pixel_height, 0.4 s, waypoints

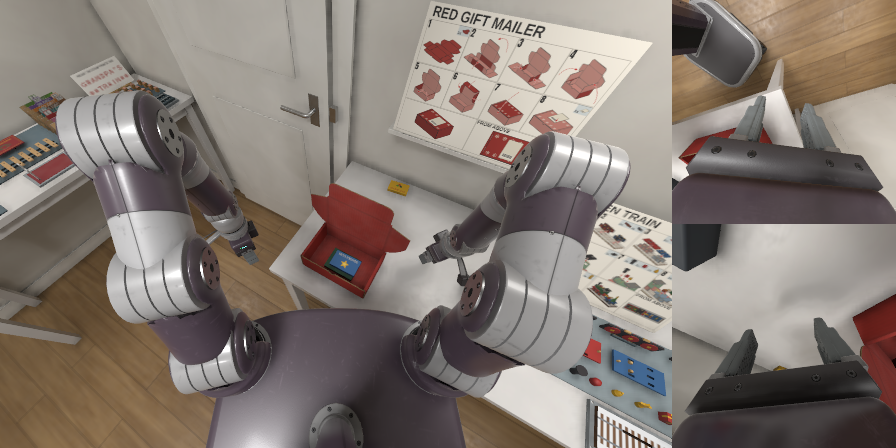R 305 694 339, 6 95 30, -93 17 -34, 80. L -252 663 329, 0 100 0, -50 0 87, 50. Base. Head 0 57. Camera 810, 0 84 54, 100 0 0

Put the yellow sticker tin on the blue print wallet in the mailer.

R420219088499544511508 L249251147500500500500 B500500500
